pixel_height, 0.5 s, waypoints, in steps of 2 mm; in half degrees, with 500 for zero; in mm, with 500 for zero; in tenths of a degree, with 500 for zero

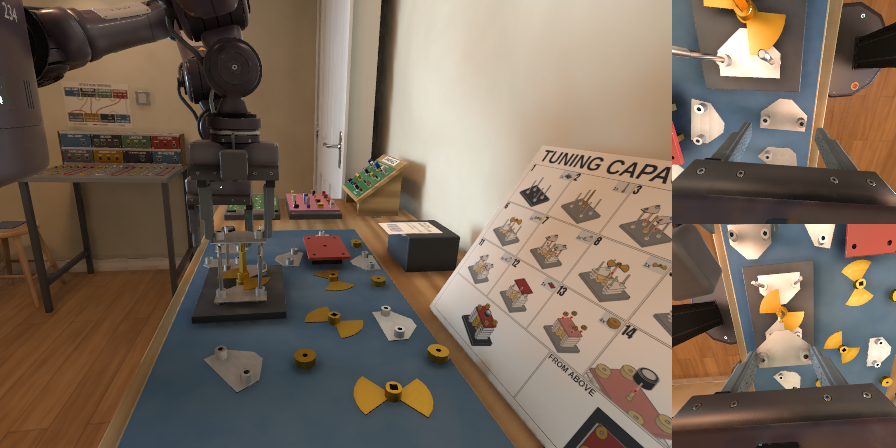R -131 161 496, 0 100 0, 98 0 18, 69. L -206 238 665, 0 100 0, -99 0 -13, 84. Base. Camera 1148, 1 29 96, 100 -4 0

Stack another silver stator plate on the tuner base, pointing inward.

R238229493500500500496 L222239455500500500500 B500500500
